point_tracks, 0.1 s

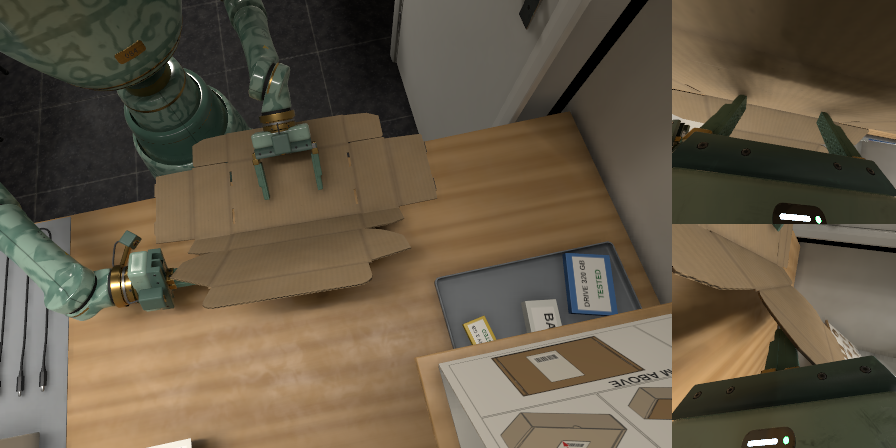R -210 83 702, 97 -12 22, 8 -67 -74, 0. L -88 -73 838, 18 93 31, 98 -19 0, 99. Base. Camera 1578, -6 -33 -94
0: (136.8, 282.6, 0.675)
1: (213.0, 275.1, 0.709)
2: (211.4, 268.2, 0.694)
10: (279.0, 128.1, 0.801)
11: (320.5, 181.9, 0.838)
12: (263.2, 192.7, 0.837)
base: (0.000, 0.000, 0.000)

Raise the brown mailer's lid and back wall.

0: (135.0, 259.3, 0.680)
1: (210.6, 250.2, 0.715)
2: (208.8, 242.7, 0.701)
10: (279.7, 129.1, 0.805)
11: (321.0, 182.3, 0.844)
12: (264.1, 193.1, 0.843)
